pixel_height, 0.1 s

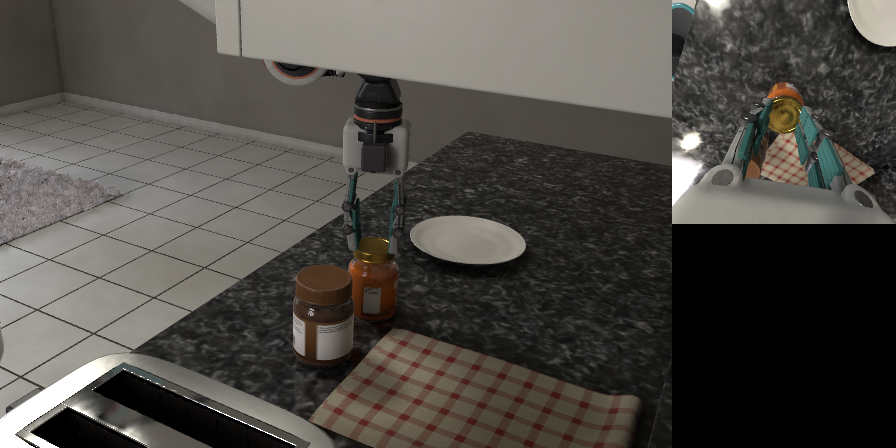R 63 407 893, 2 100 -1, 99 -2 -15, 43. Camera 533, 1 40 91, 100 -2 0

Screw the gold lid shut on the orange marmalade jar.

R372244106501525502497
